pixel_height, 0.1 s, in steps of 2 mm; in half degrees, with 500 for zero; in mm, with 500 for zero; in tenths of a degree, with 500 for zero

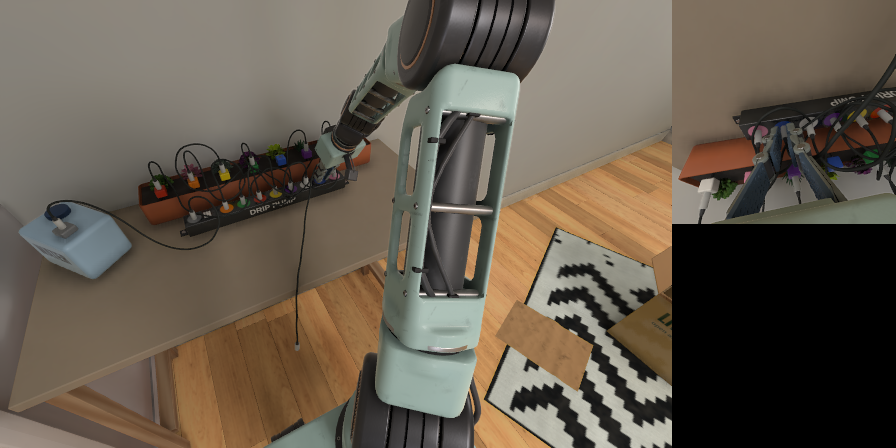R -37 502 687, -31 85 43, -82 0 -58, 11. Base. Camera 1348, 0 71 70, 100 0 0

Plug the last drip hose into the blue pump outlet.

R323176419499481498489 B500500500
